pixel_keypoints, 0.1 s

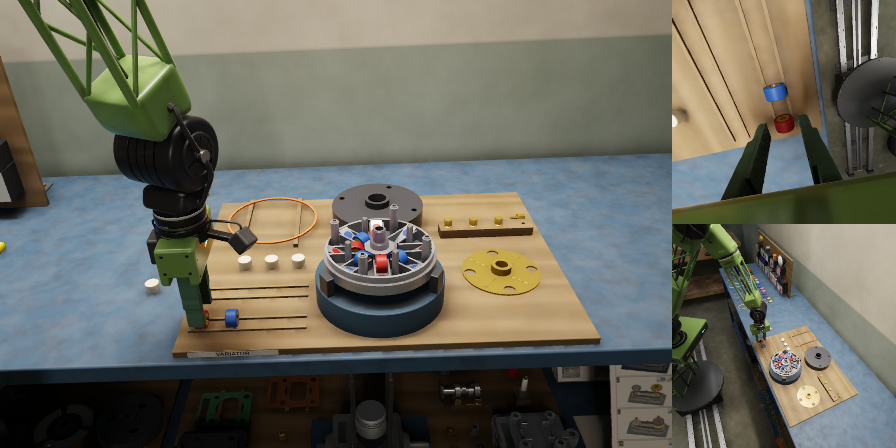R -184 122 793, 4 86 51, 1 51 -86, 37. Base. Camera 538, -4 -86 -51

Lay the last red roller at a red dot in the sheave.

R351532508370622507362662507 B500500500
